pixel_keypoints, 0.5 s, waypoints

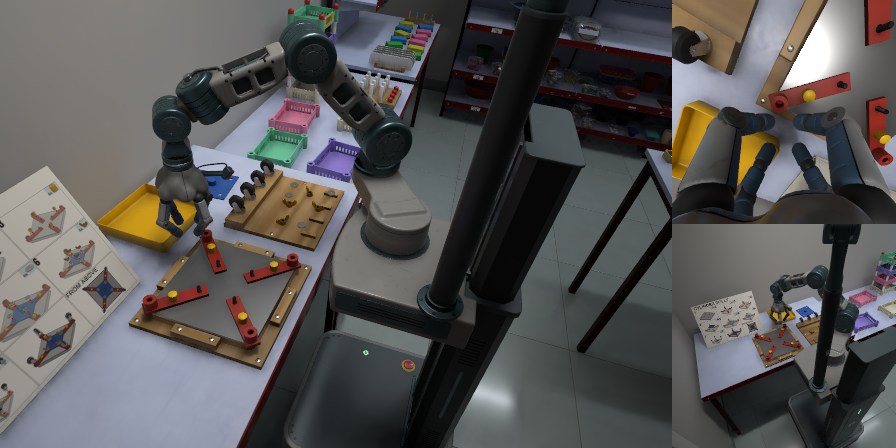R -337 0 1012, -9 77 63, -54 49 -68, 40, tips 0 -30 157, 29 0 157, 0 29 157, -30 0 157. Base. Camera 754, 9 -77 -63

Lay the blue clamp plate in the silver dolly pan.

R364362653378415642358432644t500500500i500500500m500500500r500500500 B500500500
